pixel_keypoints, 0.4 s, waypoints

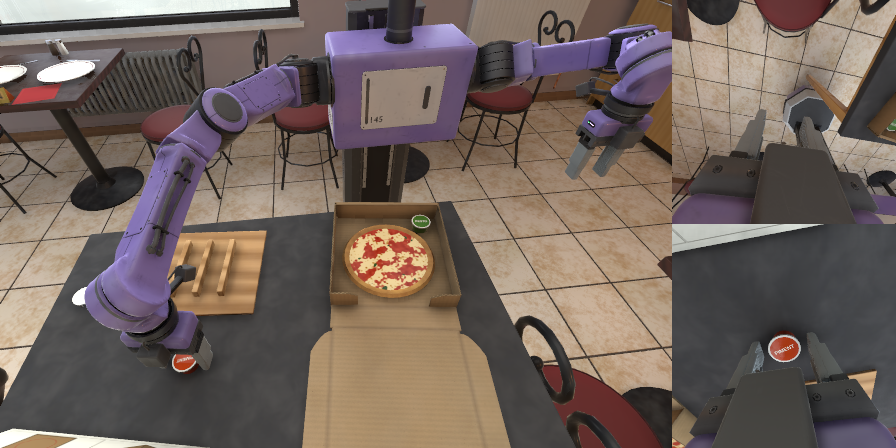R -259 231 594, 3 69 72, -100 -1 5, 64. L 511 -111 704, 3 70 72, -99 10 -6, 50. Base. Camera 1455, -3 -69 -72

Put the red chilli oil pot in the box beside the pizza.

R322648500365699501334697498 L781337501
